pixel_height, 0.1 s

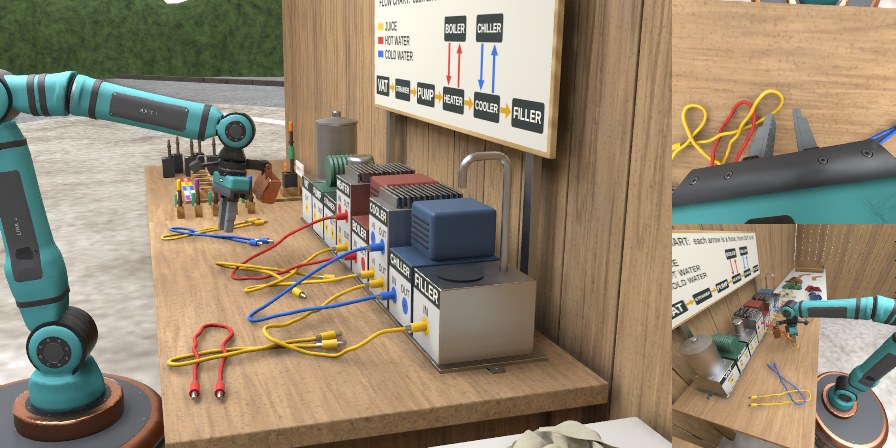R -262 435 1732, -15 99 -9, -51 0 86, 25. Base. Camera 536, 0 24 97, 100 1 0

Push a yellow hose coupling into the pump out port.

R217232084501450498500 B500500500
